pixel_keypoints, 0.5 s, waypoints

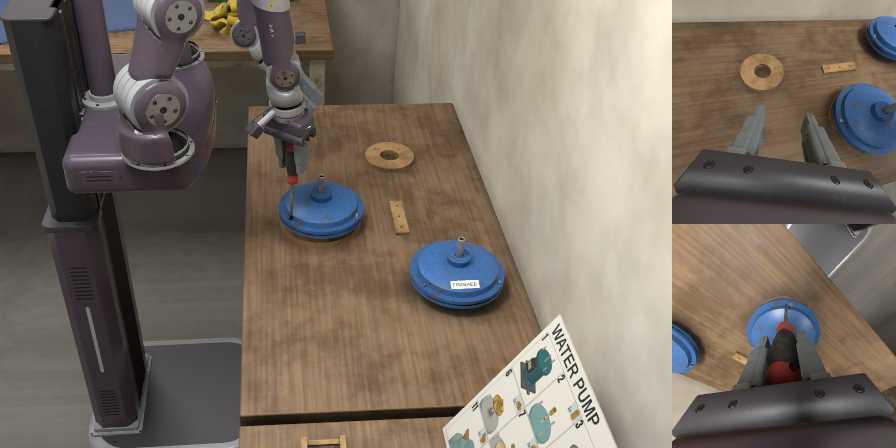R -88 -125 1609, 4 74 67, -83 -35 44, 34. L -55 -292 1867, 68 67 28, -26 59 -76, 48. Base. Camera 1080, 2 -79 -61

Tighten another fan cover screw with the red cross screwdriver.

R452333497461407503452403493 L441262500 B500500500
